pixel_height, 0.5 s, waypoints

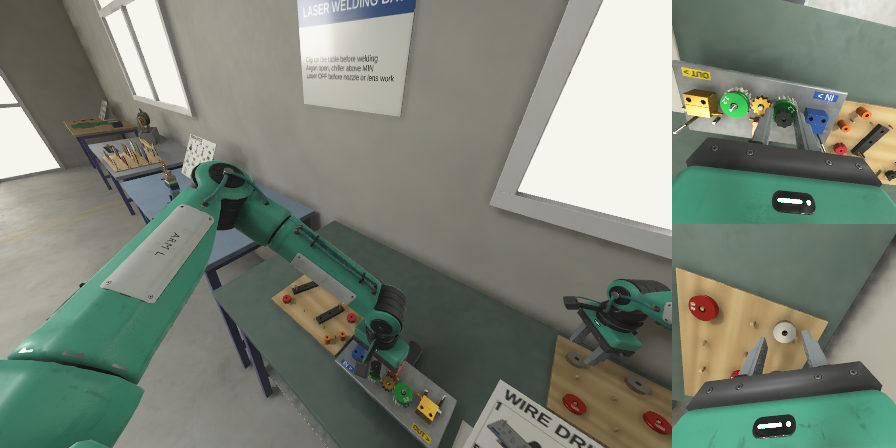R 648 625 350, -1 100 0, 22 0 98, 51. L 95 599 297, 1 100 0, -74 0 68, 31. Base. Camera 690, 0 55 84, 100 0 0

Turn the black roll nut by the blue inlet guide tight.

R583348065 L376365090499382500500 B500500500
